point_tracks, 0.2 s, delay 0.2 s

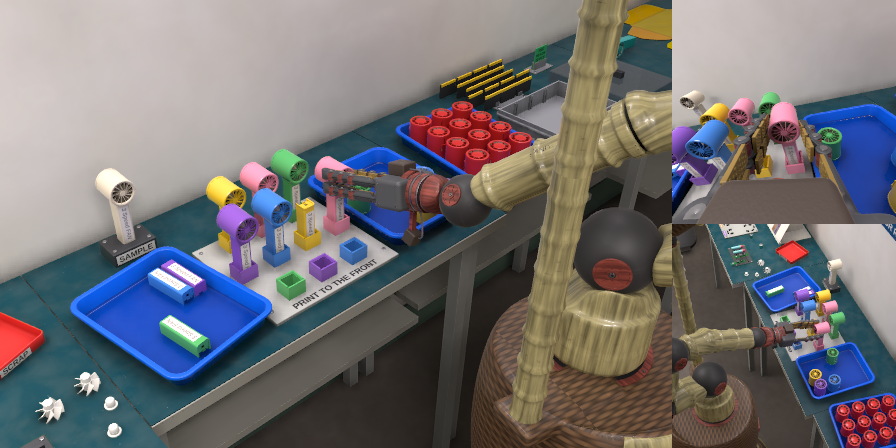R 14 -83 1379, -67 -17 72, 74 -24 63, 47. Base. Camera 1660, -1 -82 -58
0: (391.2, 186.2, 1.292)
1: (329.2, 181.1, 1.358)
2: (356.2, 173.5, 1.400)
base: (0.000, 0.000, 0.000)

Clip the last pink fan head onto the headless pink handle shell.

0: (390.7, 191.3, 1.298)
1: (331.2, 186.3, 1.368)
2: (354.4, 179.6, 1.404)
